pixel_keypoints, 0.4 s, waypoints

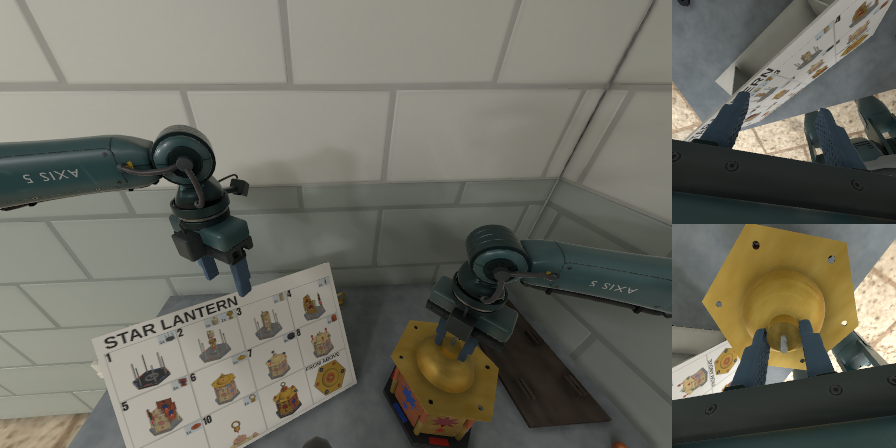R 207 216 415, 0 85 53, 72 37 -59, 31. L -183 93 392, -1 85 53, 89 25 -39, 68. Base. Camera 619, 0 -85 -53

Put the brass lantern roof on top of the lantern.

R633616516602671505625694519 L371489499 B500500500
